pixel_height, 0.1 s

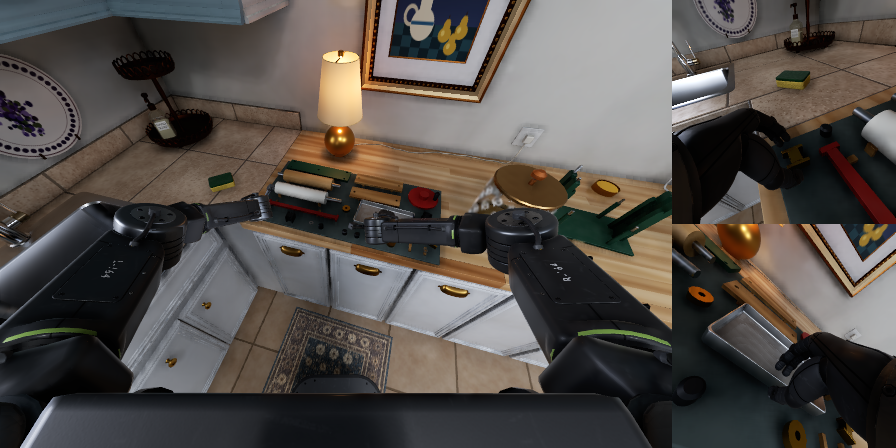R 160 628 474, 12 98 19, 42 -22 88, 22, tips 13 22 105, 20 57 106, 5 56 105, -8 34 56, -18 33 50. L -287 631 556, 15 87 48, 96 0 -29, 40, tips 13 -13 104, 20 -65 105, 5 -66 105, -8 -34 56, -18 -33 50. Base. Head 0 52. Camera 665, 0 79 61, 100 0 0

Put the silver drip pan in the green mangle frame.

R380228028500500500501t500500500i500500500m500500500r500500500l500500500 L259211024500500500501t500500500i500500500m500500500r500500499l500500499 B500500500
